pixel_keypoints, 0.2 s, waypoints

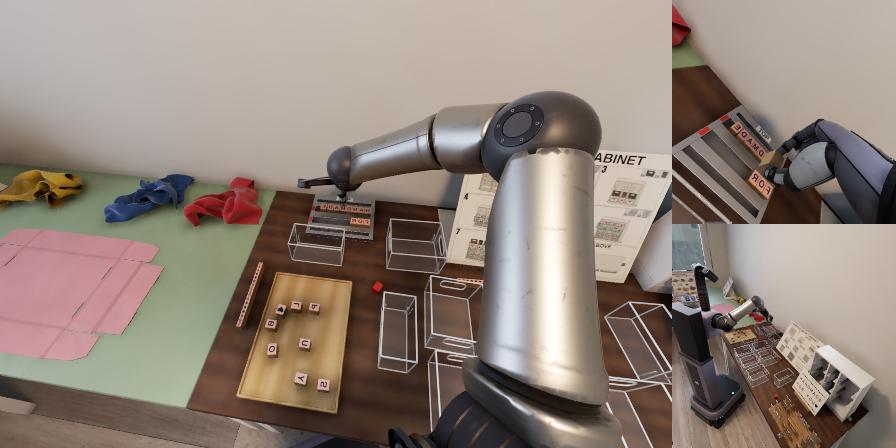R 20 -67 700, 0 63 77, 14 -77 63, 9, tips 13 23 104, 13 53 105, 5 38 52, -9 36 47. Base. Head -20 49. Camera 611, 0 -65 -76

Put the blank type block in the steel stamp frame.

R509422568507477565508470555t501513496i502488496m500500500r500500500 B500500500 E501500
